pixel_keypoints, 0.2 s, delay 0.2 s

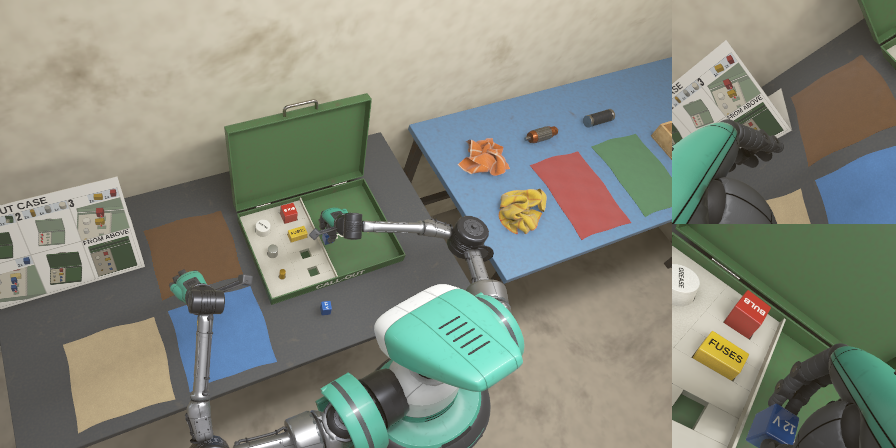R -24 31 1814, -11 55 83, -33 -81 49, 24, tips 15 26 124, 24 65 126, 6 65 125, -10 42 56, -22 42 51. L -335 184 1456, -11 53 84, 53 75 -41, 96, tips 15 12 123, 21 -106 124, 4 -106 125, -13 -107 122, -28 -104 102. Base. Camera 1637, 12 -54 -83

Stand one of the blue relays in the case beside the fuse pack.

R476493498474530500471519496t502511497i499494498m500496499r500499501l500500500 L359577500374639500353583500 B500500500
